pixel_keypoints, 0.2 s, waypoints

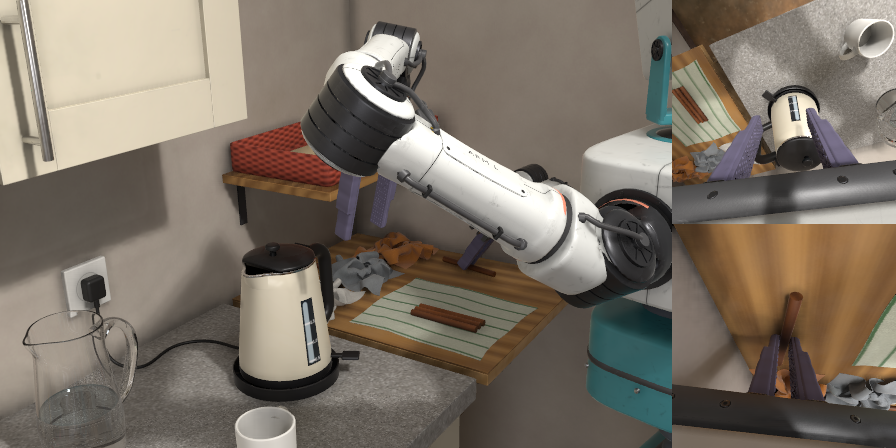R 294 83 1731, -37 66 66, -71 26 -65, 14. L 37 -1 1114, -13 86 50, -73 25 -63, 60. Base. Camera 672, -4 -94 -33

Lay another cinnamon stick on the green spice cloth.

R656502500633552499626556501 B500500500
